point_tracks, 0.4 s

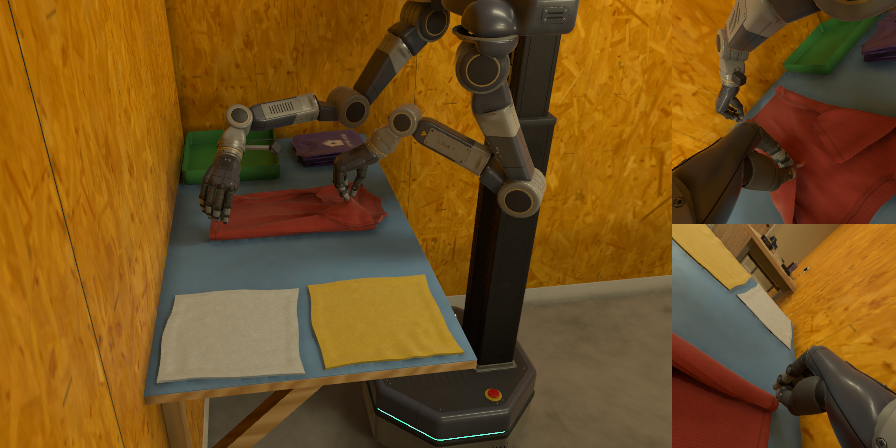R -263 -17 1439, -21 95 25, 2 26 -96, 0, tips 14 44 123, 23 52 126, 4 50 126, -13 51 121, -27 53 110. L 31 -79 1512, -7 86 51, 99 14 -10, 0, tips 16 -37 126, 20 -52 126, 8 -50 127, -13 -47 122, -27 -49 110. Base. Camera 1564, -1 -87 -50
0: (230.2, 165.5, 1.408)
1: (222.5, 214.4, 1.449)
2: (221.1, 216.6, 1.429)
3: (0.014, 0.044, 0.123)
4: (0.023, 0.052, 0.126)
5: (0.004, 0.050, 0.126)
6: (-0.013, 0.051, 0.121)
7: (-0.027, 0.053, 0.110)
10: (351.8, 145.3, 1.450)
11: (351.6, 191.1, 1.511)
12: (343.5, 190.0, 1.513)
13: (0.016, -0.037, 0.126)
14: (0.020, -0.052, 0.126)
15: (0.008, -0.050, 0.127)
16: (-0.013, -0.047, 0.122)
17: (-0.027, -0.049, 0.110)
base: (0.000, 0.000, 0.000)

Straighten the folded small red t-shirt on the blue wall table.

0: (231.2, 161.1, 1.440)
1: (222.9, 210.7, 1.467)
2: (221.7, 211.9, 1.447)
3: (0.014, 0.045, 0.123)
4: (0.022, 0.050, 0.126)
5: (0.004, 0.051, 0.126)
10: (350.6, 140.0, 1.477)
11: (350.7, 185.2, 1.538)
12: (342.7, 184.2, 1.539)
13: (0.019, -0.075, 0.108)
14: (0.019, -0.031, 0.117)
15: (0.005, -0.038, 0.120)
16: (-0.013, -0.048, 0.122)
17: (-0.028, -0.050, 0.110)
